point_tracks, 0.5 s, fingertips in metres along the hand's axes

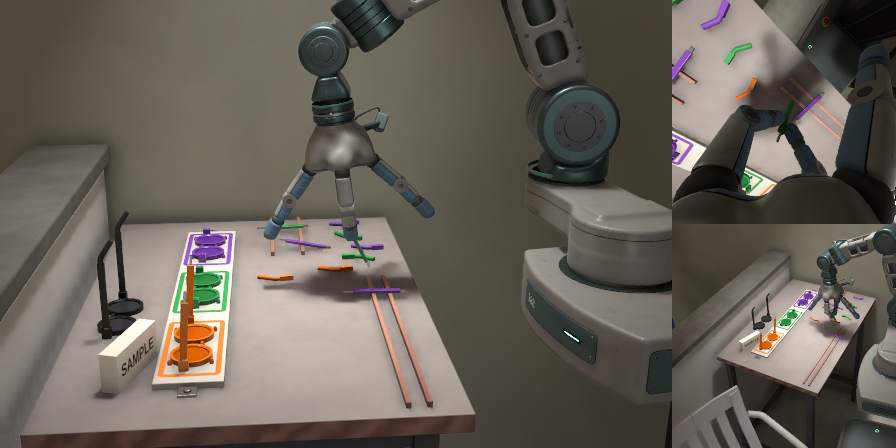R 20 4 1288, 14 94 31, 2 31 -95, 6, tips 0 -13 158, 116 0 145, 0 12 158, -116 0 145. Base. Camera 494, 0 -95 -31
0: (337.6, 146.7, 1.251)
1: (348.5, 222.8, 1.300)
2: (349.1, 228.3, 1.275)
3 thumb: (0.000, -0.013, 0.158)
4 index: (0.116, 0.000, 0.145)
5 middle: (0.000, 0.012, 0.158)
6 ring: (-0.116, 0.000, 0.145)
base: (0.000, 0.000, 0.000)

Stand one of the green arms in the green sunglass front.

0: (298.7, 140.1, 1.254)
1: (300.9, 217.7, 1.301)
2: (294.2, 221.3, 1.284)
3 thumb: (0.000, -0.011, 0.156)
5 middle: (0.000, 0.009, 0.156)
